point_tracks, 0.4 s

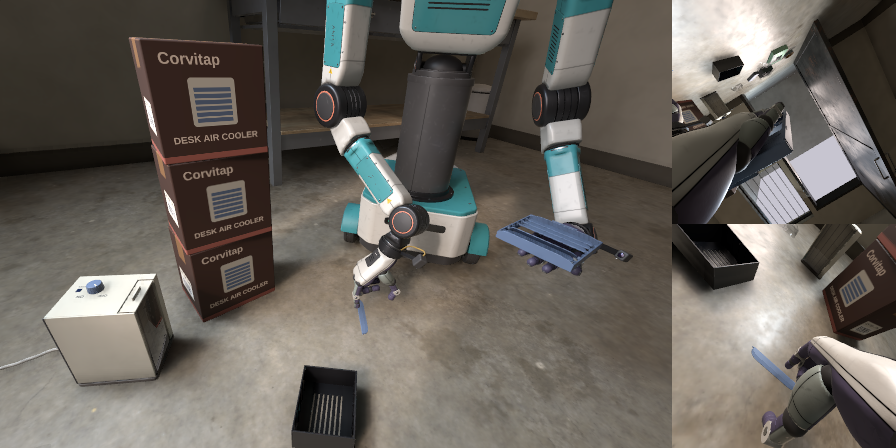R 94 186 777, 19 84 51, -97 22 -1, 42, tips 15 7 118, 15 92 121, 6 36 87, -9 32 78, -18 32 70. L 412 -2 538, -27 -57 -78, 78 -60 18, 26, tips 56 -104 74, 27 -141 91, 5 -150 97, -18 -142 93, -40 -121 80. Camera 575, 5 -87 -49
0: (367.0, 260.8, 0.716)
1: (386.1, 296.4, 0.777)
2: (361.3, 302.1, 0.777)
3: (0.015, 0.007, 0.118)
4: (0.015, 0.092, 0.121)
5: (0.006, 0.036, 0.087)
6: (-0.009, 0.032, 0.078)
7: (-0.018, 0.032, 0.070)
10: (559.4, 256.4, 0.631)
11: (588.1, 213.4, 0.542)
12: (570.5, 230.0, 0.534)
13: (0.056, -0.104, 0.074)
14: (0.027, -0.141, 0.091)
15: (0.005, -0.150, 0.097)
16: (-0.018, -0.142, 0.093)
17: (-0.040, -0.121, 0.080)

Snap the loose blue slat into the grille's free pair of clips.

0: (366.2, 261.3, 0.717)
1: (373.4, 300.0, 0.779)
2: (356.9, 301.8, 0.776)
3: (0.017, 0.023, 0.104)
4: (0.016, 0.078, 0.105)
6: (-0.009, 0.031, 0.077)
7: (-0.018, 0.032, 0.071)
10: (559.3, 256.4, 0.631)
11: (588.1, 213.5, 0.542)
12: (570.5, 230.1, 0.534)
14: (0.027, -0.141, 0.092)
15: (0.005, -0.149, 0.097)
16: (-0.018, -0.141, 0.093)
